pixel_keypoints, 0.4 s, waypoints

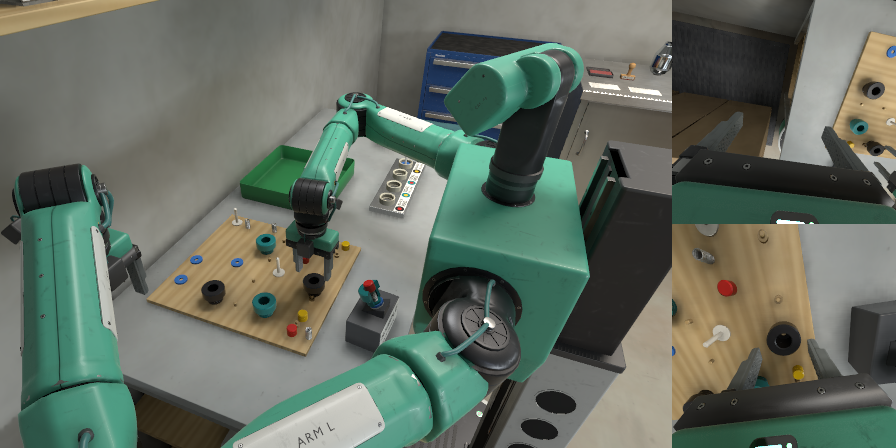R -54 109 986, -1 80 61, 91 25 -32, 64. L -335 134 625, -3 80 60, 35 -56 75, 110. Camera 767, 2 -80 -60

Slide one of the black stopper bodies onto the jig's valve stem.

R476528528462577525494593526 L250541501
